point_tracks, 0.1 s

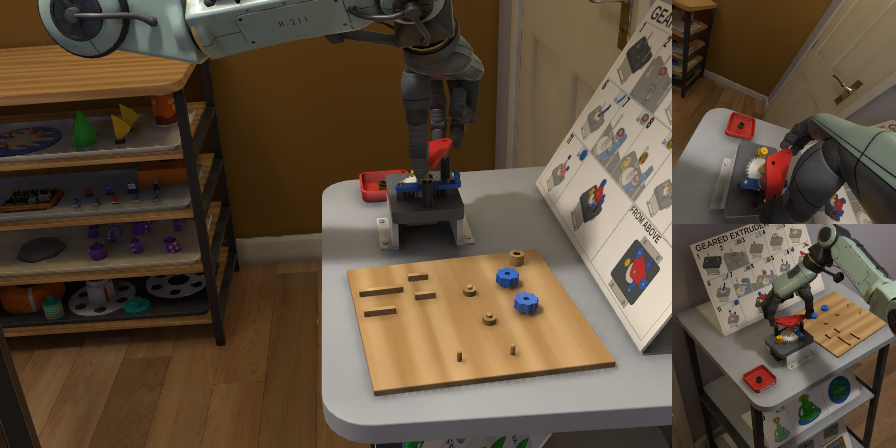R 126 -97 959, 7 89 45, 42 -44 80, 88, tips 20 3 149, 31 109 150, 8 110 150, -14 51 67. Camera 483, -7 -89 -45
0: (432.4, 53.6, 0.905)
1: (420.2, 162.8, 0.916)
2: (446.6, 132.4, 1.002)
3: (0.020, 0.003, 0.149)
4: (0.031, 0.109, 0.150)
5: (0.008, 0.110, 0.150)
6: (-0.014, 0.051, 0.067)

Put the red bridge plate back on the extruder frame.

0: (432.8, 55.8, 0.908)
1: (422.9, 162.4, 0.925)
2: (444.9, 136.2, 0.999)
3: (0.020, 0.014, 0.149)
4: (0.030, 0.104, 0.151)
5: (0.008, 0.105, 0.150)
